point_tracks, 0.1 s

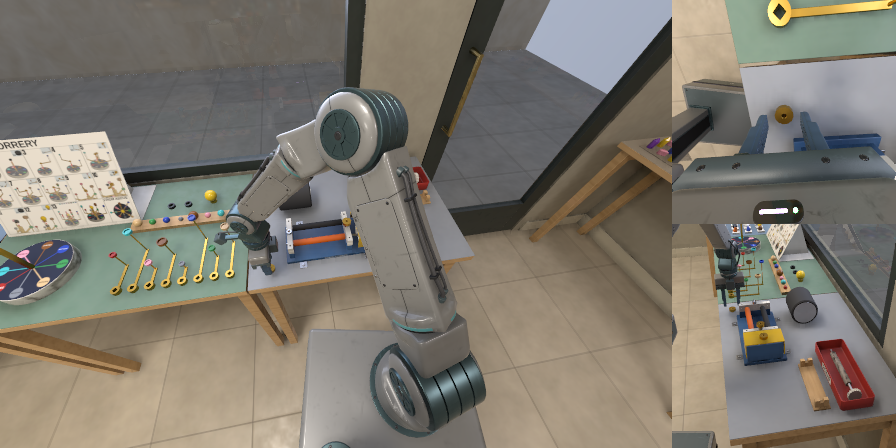R -202 118 739, 0 62 78, -18 -77 61, 43. Base. Camera 695, 0 -62 -79
0: (256.9, 239.9, 0.645)
1: (267.1, 272.2, 0.720)
2: (266.8, 253.9, 0.758)
base: (0.000, 0.000, 0.000)

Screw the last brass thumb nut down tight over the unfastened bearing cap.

0: (257.7, 240.6, 0.648)
1: (267.8, 272.6, 0.723)
2: (267.6, 254.4, 0.761)
